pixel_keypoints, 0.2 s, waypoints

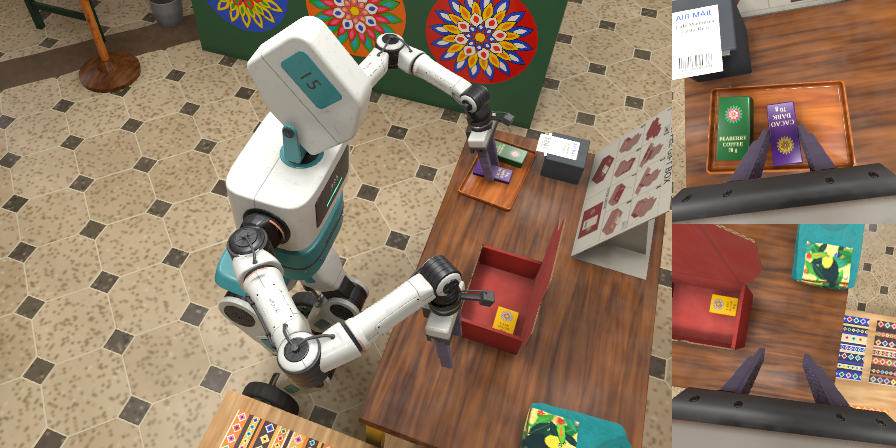R 252 268 1379, 21 66 72, -37 74 -57, 70. L 461 -161 1866, 33 69 65, -39 72 -57, 52. Base. Camera 2233, -2 -62 -78

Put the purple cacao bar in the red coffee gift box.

R609636500 L646369496651427497657405495 B500500500
